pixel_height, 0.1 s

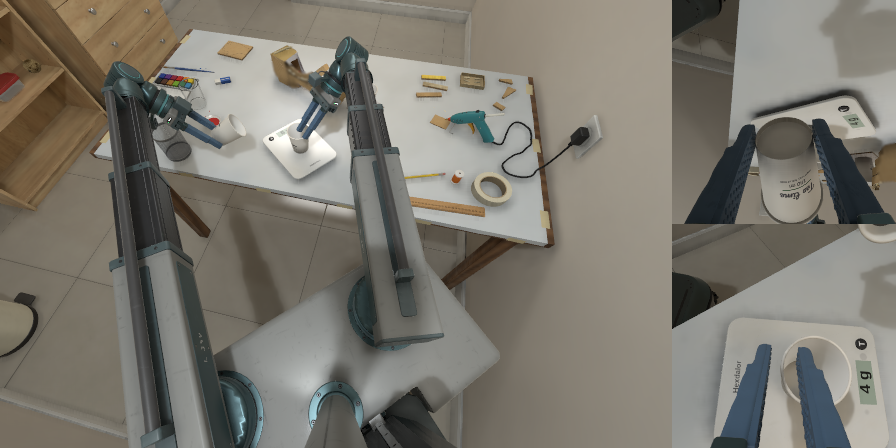R -96 621 627, -57 75 -33, -57 -8 82, 22. L -342 618 598, 68 74 -3, -12 15 98, 48. Camera 741, 0 89 46, 100 0 0

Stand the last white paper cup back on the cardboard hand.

R302123149500500500500 L214129152500500500499
